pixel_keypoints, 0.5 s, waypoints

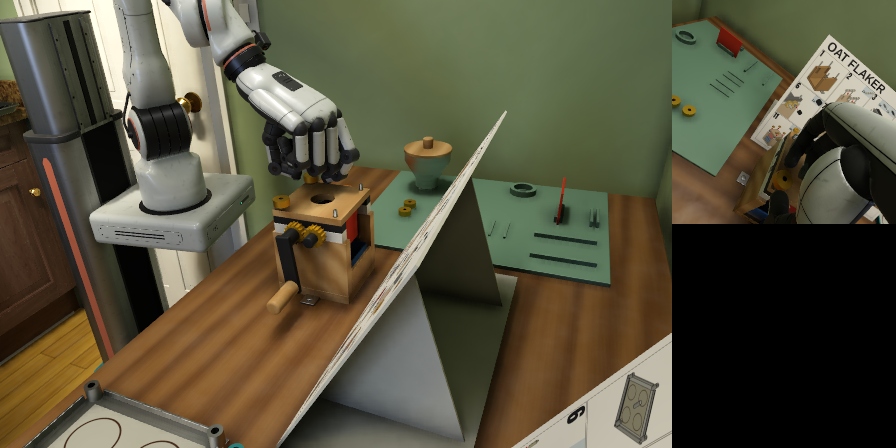R -40 -66 822, 6 88 46, 91 14 -39, 20, tips 24 38 154, 24 95 156, 9 62 105, -14 57 94, -30 55 84. Base. Camera 463, -6 -89 -46

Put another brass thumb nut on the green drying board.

R468328501466437499483440502t500505500i501494500m500499499r500500500l500500500 B500500500
